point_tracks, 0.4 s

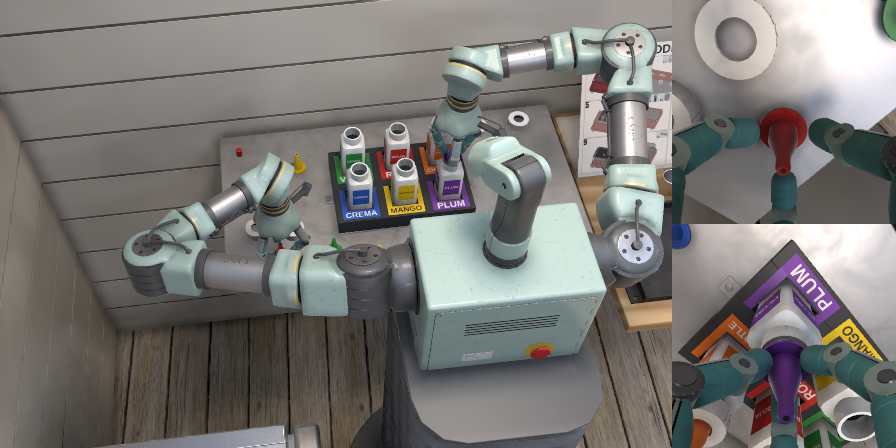R 242 -150 1729, 0 57 82, -91 35 -24, 21, tips 0 -17 146, 18 10 147, -15 9 147. L -117 50 1756, 2 58 82, 98 14 -13, 37, tips 0 27 146, 23 -13 146, -22 -13 146. Base. Camera 1497, -2 -58 -81
0: (458.9, 111.5, 1.630)
1: (460.4, 147.5, 1.734)
2: (443.1, 154.0, 1.724)
3: (0.000, -0.017, 0.146)
4: (0.018, 0.010, 0.147)
5: (-0.015, 0.009, 0.147)
10: (275.0, 213.2, 1.658)
11: (292.8, 248.7, 1.752)
12: (266.7, 244.7, 1.760)
13: (0.000, 0.027, 0.146)
14: (0.023, -0.013, 0.146)
15: (-0.022, -0.013, 0.146)
base: (0.000, 0.000, 0.000)

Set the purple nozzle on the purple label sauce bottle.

0: (458.4, 114.5, 1.637)
1: (457.0, 151.4, 1.738)
2: (445.8, 155.6, 1.732)
3: (0.000, -0.001, 0.138)
4: (-0.003, -0.002, 0.135)
5: (0.006, -0.004, 0.134)
10: (275.3, 217.1, 1.669)
11: (292.2, 252.1, 1.763)
12: (267.8, 248.4, 1.771)
13: (0.000, 0.025, 0.146)
14: (0.022, -0.013, 0.147)
15: (-0.022, -0.012, 0.147)
